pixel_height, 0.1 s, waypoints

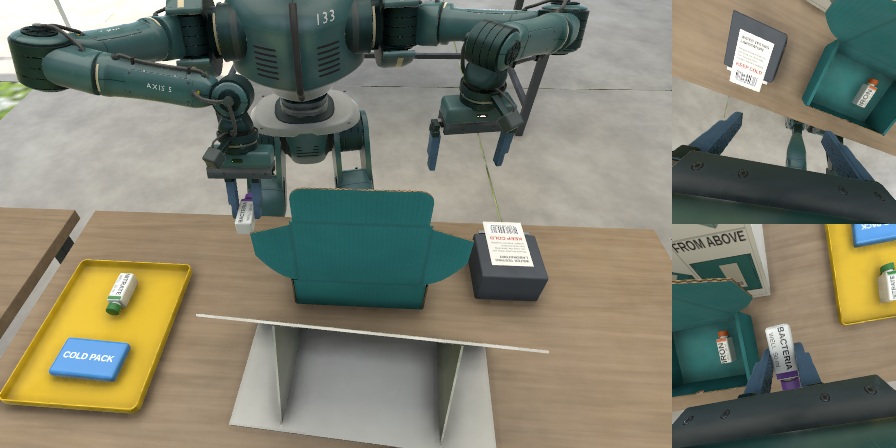R -179 563 574, -1 95 -31, -100 0 3, 29. L 220 495 624, 0 100 0, -100 0 -7, 110. Base. Camera 731, -2 72 69, 100 3 0

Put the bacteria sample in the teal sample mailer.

R280213160499497499492 L465159237500500500500 B501499500
